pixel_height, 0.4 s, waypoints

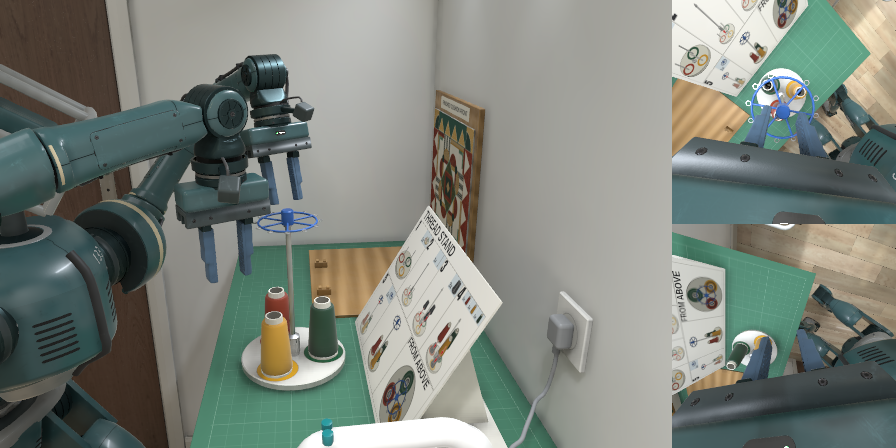R -147 300 673, 0 100 0, -86 0 -51, 36. L -92 272 919, 15 97 -19, -84 2 -54, 36. Base. Camera 605, 0 33 94, 100 1 0

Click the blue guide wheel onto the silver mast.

R228267305 L255166372500499500500
